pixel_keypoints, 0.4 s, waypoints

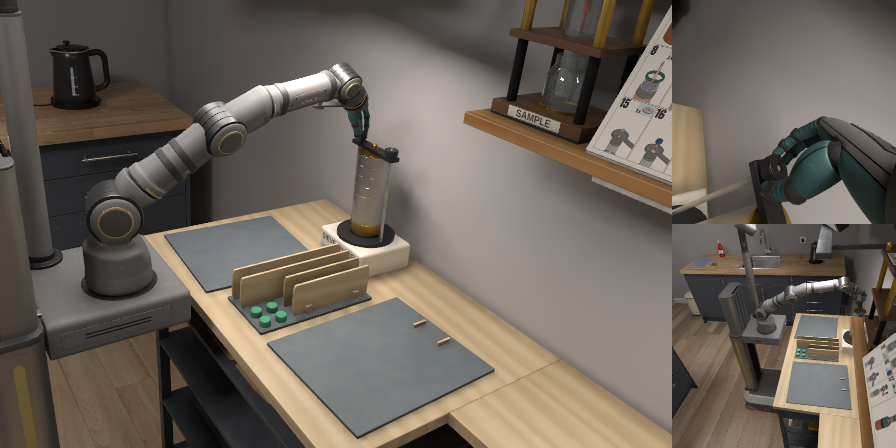R 63 -230 1600, 13 80 58, 30 -59 75, 28, tips 12 16 105, 20 57 106, 5 57 106. Base. Camera 1663, 8 -89 -44

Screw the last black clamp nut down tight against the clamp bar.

R518298500518367508529361491t503518496i499493498m500494498 B500500500
